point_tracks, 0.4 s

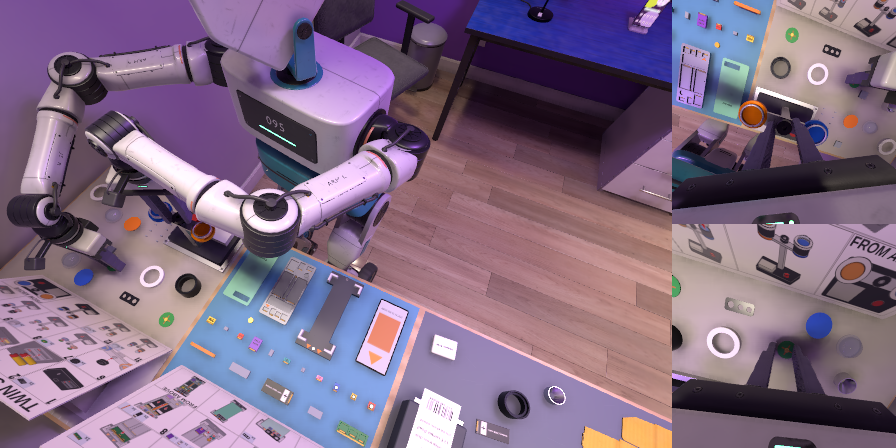R -581 103 859, -2 49 87, -95 -27 14, 32. L -366 -17 765, -1 50 87, -100 2 -2, 34. Base. Camera 826, 2 -49 -87
0: (81.1, 242.1, 0.754)
1: (119.8, 265.4, 0.855)
2: (102.7, 259.7, 0.863)
10: (152.7, 184.8, 0.660)
11: (165.1, 215.9, 0.764)
12: (188.6, 215.6, 0.765)
base: (0.000, 0.000, 0.000)

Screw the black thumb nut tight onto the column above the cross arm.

0: (81.1, 242.1, 0.755)
1: (119.8, 265.4, 0.855)
2: (102.8, 259.6, 0.863)
10: (152.9, 184.3, 0.660)
11: (167.6, 223.7, 0.753)
12: (185.4, 207.4, 0.776)
